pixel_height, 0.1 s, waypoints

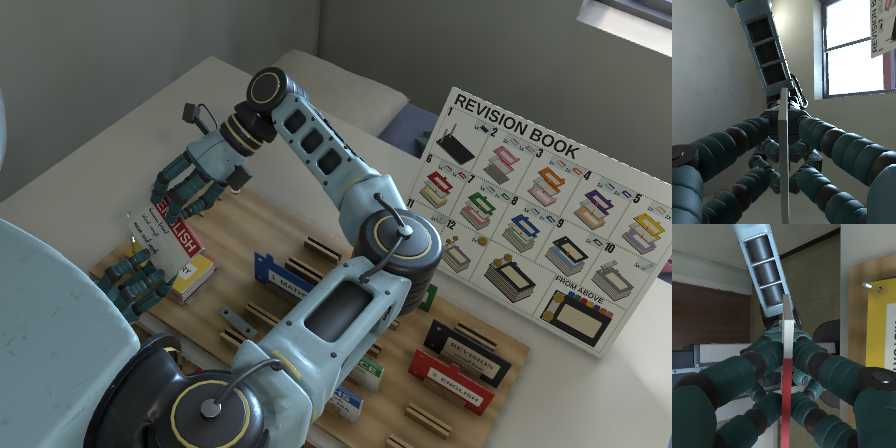R -175 688 588, -67 63 -39, 35 74 58, 0, tips 19 -5 130, 19 9 131, -19 8 130, -19 -6 131. L -188 746 522, 68 -63 37, 35 73 58, 17, tips 18 17 131, 19 -16 131, -19 -17 131, -19 17 131. Base. Camera 897, 7 77 64, 100 -9 0

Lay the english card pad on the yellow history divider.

R168205209t500523486i500467476m500467477r500533476 L155266151500500500491t500496500i500505500m500505500r500495500 B500500500
